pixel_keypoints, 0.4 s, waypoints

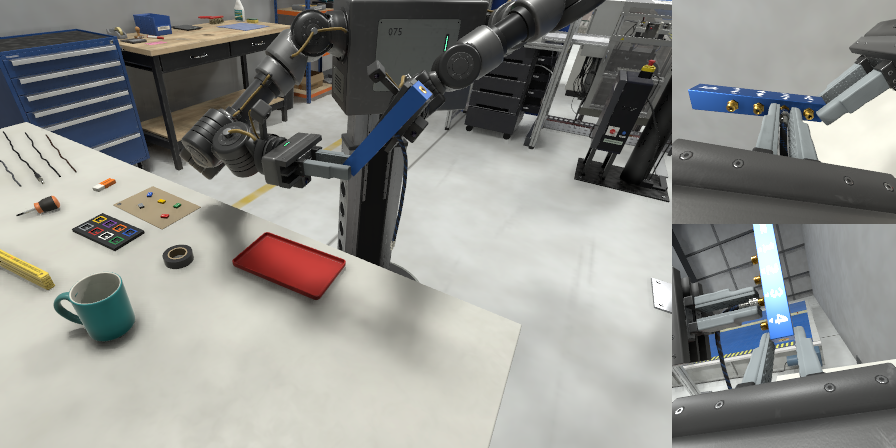R 18 -87 581, 89 20 -41, -45 53 -72, 24. L 64 -129 568, -45 53 -72, -44 57 70, 12. Camera 560, 3 -82 -57

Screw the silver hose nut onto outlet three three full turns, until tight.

R446399499514409484508417514 L567333502544380490540361514
